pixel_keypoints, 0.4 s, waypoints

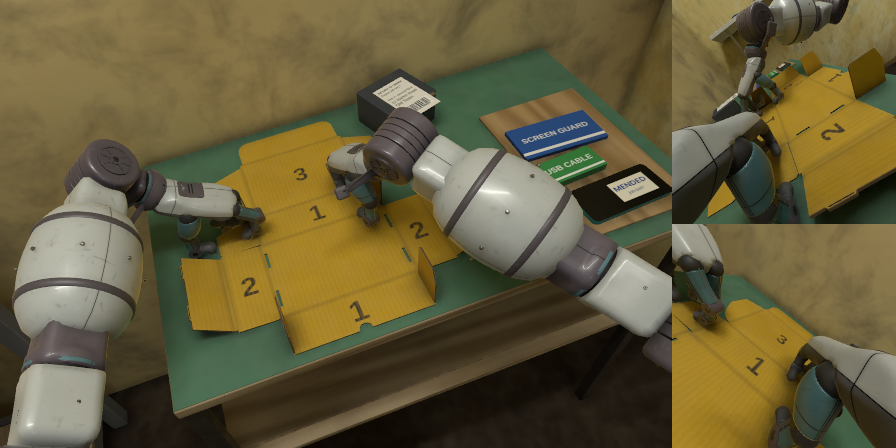R 34 -36 950, 8 63 78, -49 -65 58, 28, tips 24 24 132, 25 91 134, 8 54 92. L -188 35 921, 18 60 78, -93 36 -6, 29, tips 24 -24 133, 24 -92 135, 8 -54 93. Base. Camera 710, -10 -63 -77

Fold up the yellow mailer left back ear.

R512408513524488511511465511t501500502i500501501m500500500 L376464508390534507412521507t500500500i500500500m500500500 B500500500
